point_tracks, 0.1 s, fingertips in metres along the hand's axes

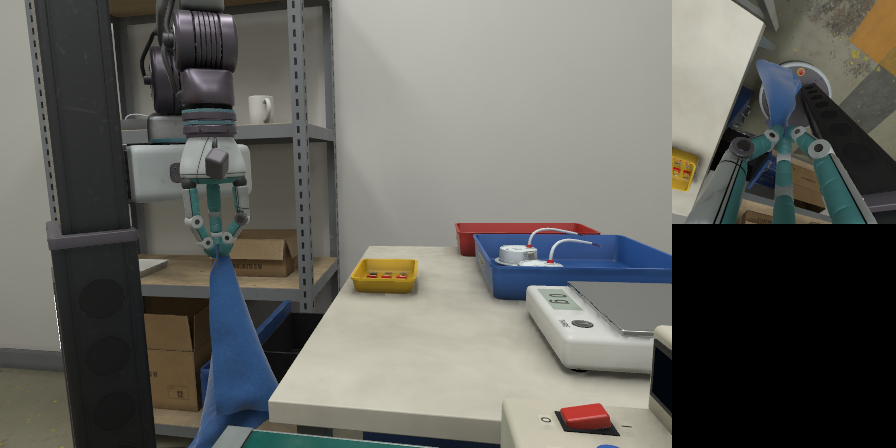R -140 26 528, 3 99 15, -98 -1 21, 0, tips 0 -6 124, 4 2 125, -3 2 123. Camera 987, -3 -99 -14
0: (210.3, 141.8, 0.509)
1: (225.1, 244.8, 0.526)
2: (209.5, 244.5, 0.530)
3 thumb: (0.000, -0.006, 0.124)
4 index: (0.004, 0.002, 0.125)
5 middle: (-0.003, 0.002, 0.123)

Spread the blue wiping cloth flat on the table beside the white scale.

0: (230.1, 178.3, 0.515)
1: (265.0, 279.7, 0.526)
2: (209.0, 278.0, 0.541)
3 thumb: (0.000, 0.026, 0.098)
4 index: (-0.032, -0.019, 0.081)
5 middle: (0.031, -0.018, 0.083)
